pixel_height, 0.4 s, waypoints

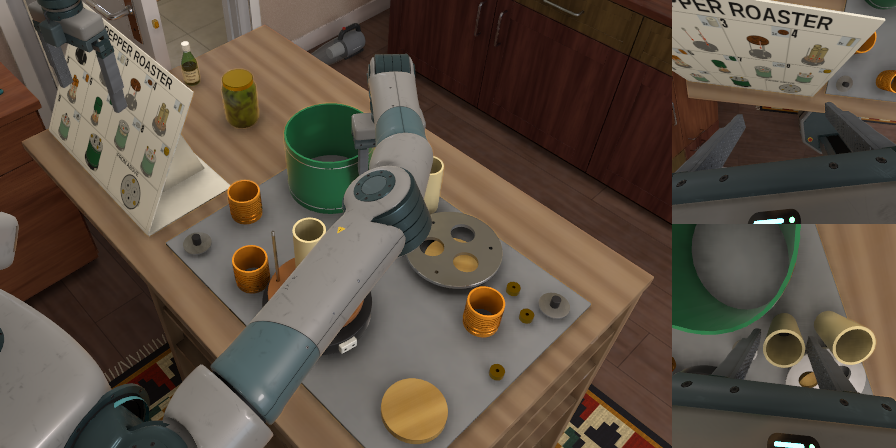R 90 952 951, 0 100 0, 99 0 13, 73. L -452 759 998, 0 100 0, 84 0 -54, 128. Base. Camera 1056, -1 75 66, 100 1 0

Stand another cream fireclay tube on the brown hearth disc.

R384181106500500500478 L091090297500500500500 B500500500
